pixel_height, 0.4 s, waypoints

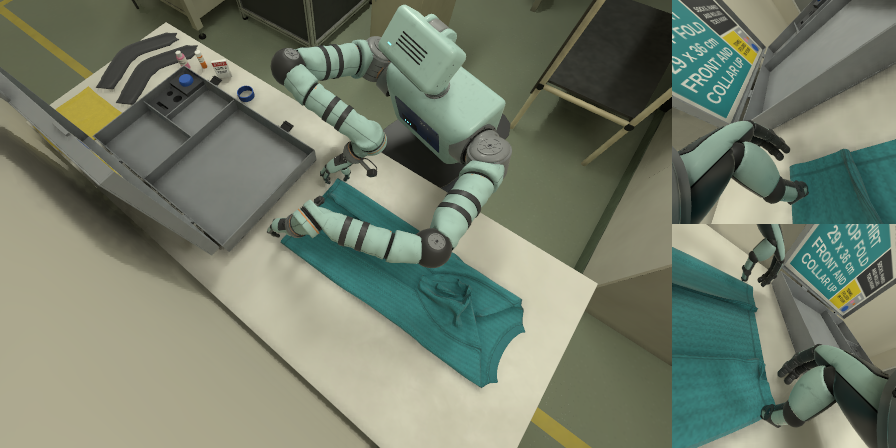R -33 859 515, 0 100 0, -100 0 -6, 40, tips 12 13 105, 18 66 105, 3 66 105. L -181 856 333, 0 100 1, 98 0 -19, 41, tips 13 -12 105, 17 -66 106, 3 -66 106. Base. Camera 906, -4 92 39, 100 4 0

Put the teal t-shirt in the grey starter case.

R334182017500517491499t500501500i500500500m500500500 L286235020498507493499t500500500i500500500m500500500 B500500500
